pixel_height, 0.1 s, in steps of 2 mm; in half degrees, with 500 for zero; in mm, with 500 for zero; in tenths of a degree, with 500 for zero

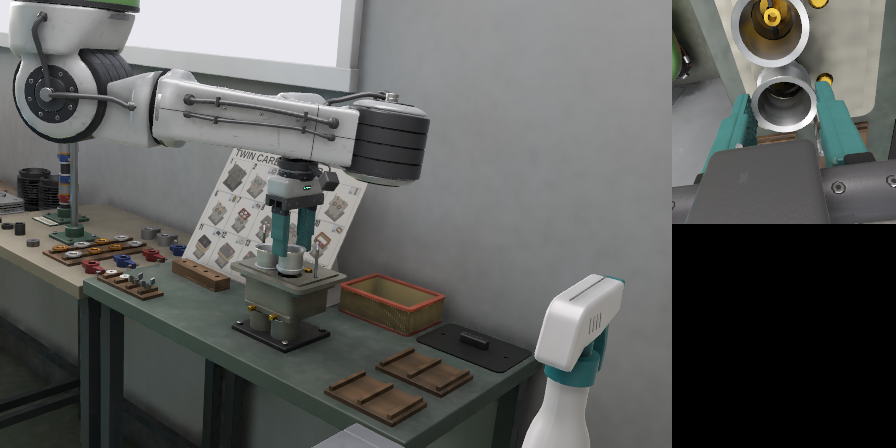R -48 330 1144, 0 100 0, 65 0 76, 49. Base. Camera 1306, 2 24 97, 100 -8 0

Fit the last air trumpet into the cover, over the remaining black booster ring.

R291247486500500500490 B500500500
